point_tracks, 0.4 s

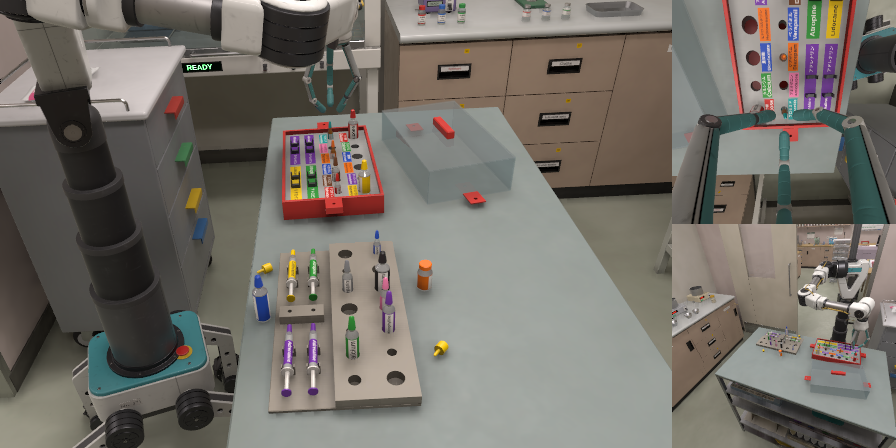R -11 -262 1280, -1 81 59, -89 -27 37, 27, tips 0 -20 199, 17 10 200, -17 11 200. Base. Camera 629, -4 -82 -57
0: (330.0, 51.3, 1.209)
1: (339.6, 106.7, 1.271)
2: (320.7, 102.5, 1.289)
3: (0.000, -0.020, 0.199)
4: (0.017, 0.010, 0.200)
5: (-0.017, 0.011, 0.200)
base: (0.000, 0.000, 0.000)

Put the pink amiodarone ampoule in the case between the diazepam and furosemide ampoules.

0: (337.6, 60.5, 1.112)
1: (348.1, 119.7, 1.175)
2: (326.4, 115.8, 1.189)
4: (0.018, 0.011, 0.199)
5: (-0.018, 0.011, 0.199)
